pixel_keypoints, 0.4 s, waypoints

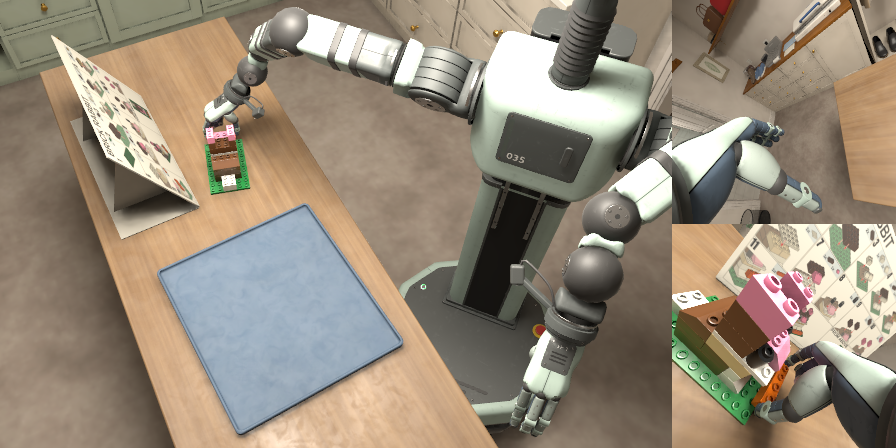R -283 -224 1668, 1 57 82, -98 17 -11, 39, tips 13 5 105, 12 75 106, 5 38 53, -8 35 48. L 265 231 927, 0 57 82, 41 -75 52, 81, tips 13 10 103, 18 -89 104, 3 -89 105, -11 -90 102. Base. Camera 1280, 0 -58 -82

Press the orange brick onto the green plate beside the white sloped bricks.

R379312500395363499377366500t500529496i503472497m500500500r500501499 L713694500 B500500500
